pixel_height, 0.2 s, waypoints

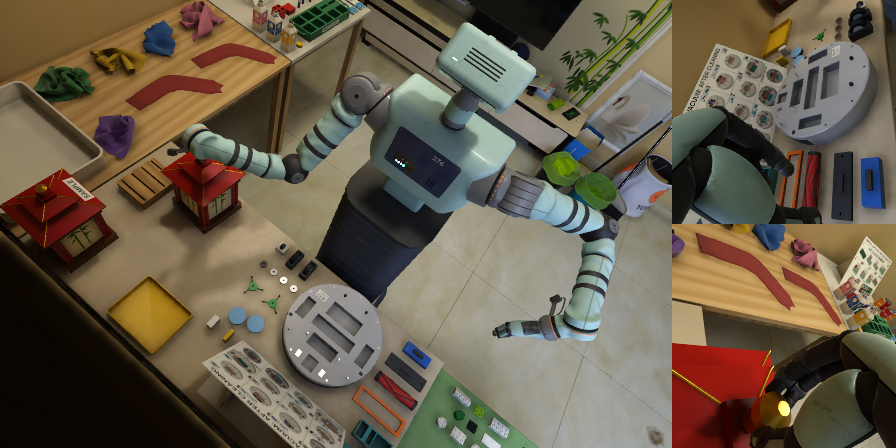R -192 1025 793, 0 100 -1, -9 1 100, 21, tips 12 22 104, 20 56 105, 6 56 105. L 700 985 282, -1 100 1, 100 1 4, 18, tips 13 -18 104, 13 -60 106, 5 -37 63. Base. Camera 1320, 19 85 50, 98 -22 0

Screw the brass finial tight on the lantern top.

R201154295500496500486t499500500i500499500m499500500 L501333335500500500500t500500500i500499500m500500500 B500500500
